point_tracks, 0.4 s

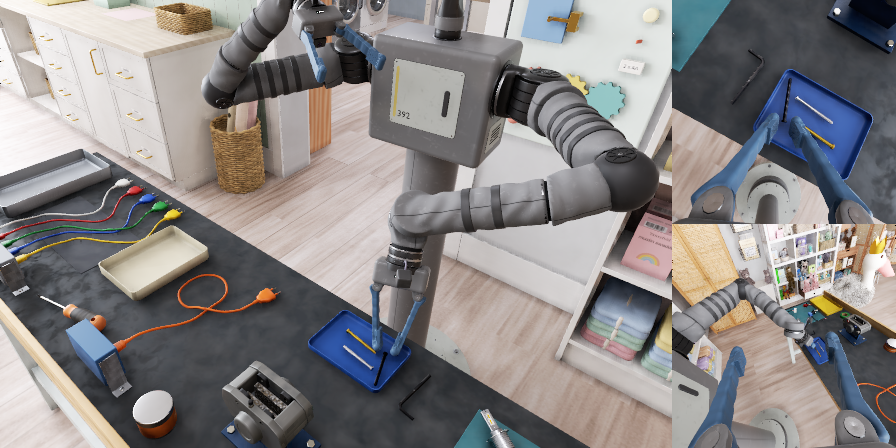R 30 -308 927, 49 79 -38, -84 31 -44, 124. L 98 229 898, -17 97 16, -94 -21 26, 17. Camera 735, 1 -81 -59
0: (321.2, 27.5, 0.972)
1: (379.7, 60.2, 0.958)
2: (318.9, 72.4, 0.895)
10: (398.3, 283.4, 0.878)
11: (376.9, 340.8, 0.902)
12: (395.9, 346.1, 0.893)

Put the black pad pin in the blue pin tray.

10: (399.3, 275.0, 0.867)
11: (367.7, 330.8, 0.895)
12: (407.2, 341.6, 0.875)
